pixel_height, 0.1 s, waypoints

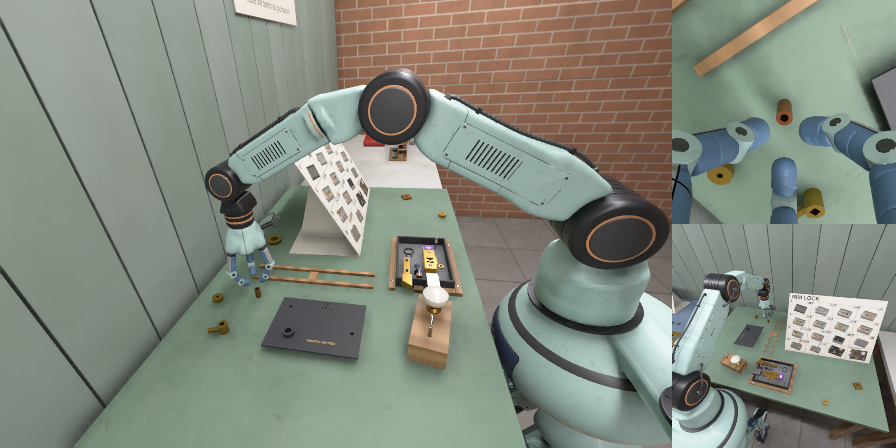R -227 458 575, -1 100 0, 31 0 -95, 24, tips 0 -20 146, 18 10 146, -17 10 146. Base. Camera 524, -3 49 87, 100 6 0

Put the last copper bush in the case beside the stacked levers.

R253277059500500500500i500500500m500500500 B500501500
